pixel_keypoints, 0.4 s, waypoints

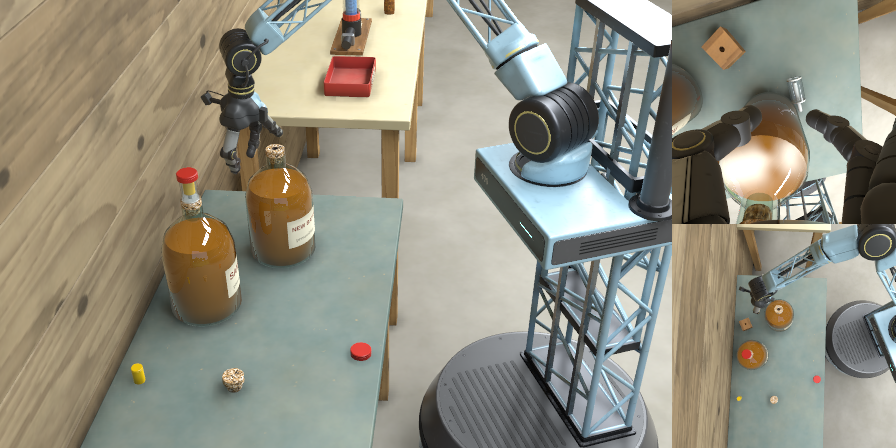R -223 -161 2049, -5 78 63, 42 -55 72, 49, tips 0 -37 176, 30 123 159, 0 35 178, -30 123 159. Camera 1254, -3 -82 -57

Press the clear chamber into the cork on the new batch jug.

R394400557410468550415448548t500500500i500502498m500500500r500502498
